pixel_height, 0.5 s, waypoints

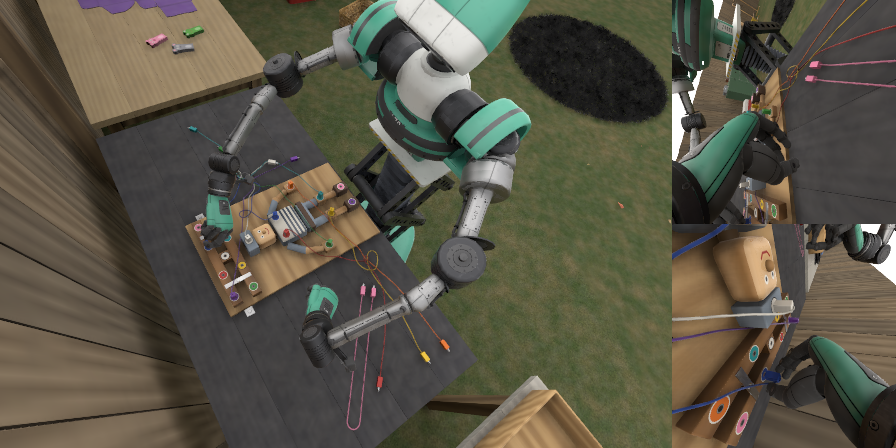R -261 870 385, -59 70 -40, 56 -1 -83, 17, tips 24 28 125, 22 62 127, 7 57 124, -9 33 67, -20 34 60. L 42 863 210, -37 90 25, -56 0 -83, 9, tips 21 -30 124, 21 -63 125, 5 -44 116, -9 -33 67, -20 -34 60. Base. Camera 928, 11 88 46, 99 -12 0

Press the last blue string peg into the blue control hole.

R207239058500500500490t500500499i499495499m498487491r500500500l501500500 L312303066500500500501t500500500i500500500m500500500r500500501l501500500 B500500500
